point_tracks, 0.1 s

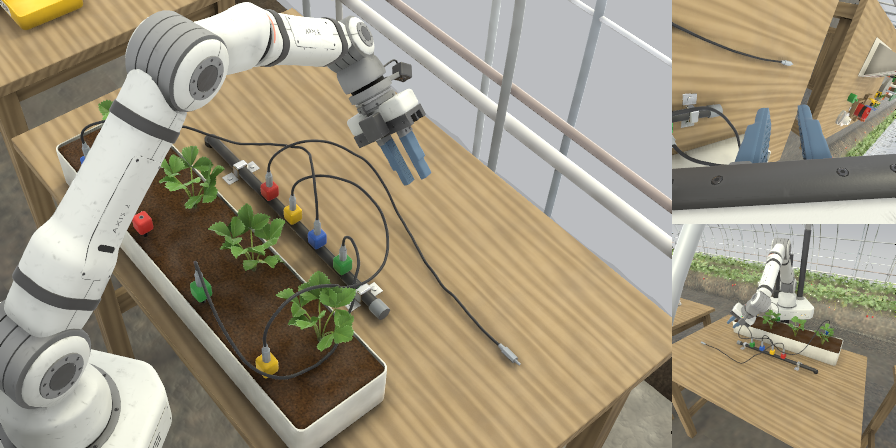R 122 -79 1416, 48 86 16, 68 -25 -69, 25. Base. Camera 1252, 1 -64 -77
0: (376.9, 104.0, 1.397)
1: (402.9, 176.3, 1.431)
2: (424.3, 167.9, 1.400)
base: (0.000, 0.000, 0.000)

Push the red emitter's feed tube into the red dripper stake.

0: (400.4, 128.1, 1.394)
1: (424.9, 201.9, 1.420)
2: (449.6, 190.7, 1.399)
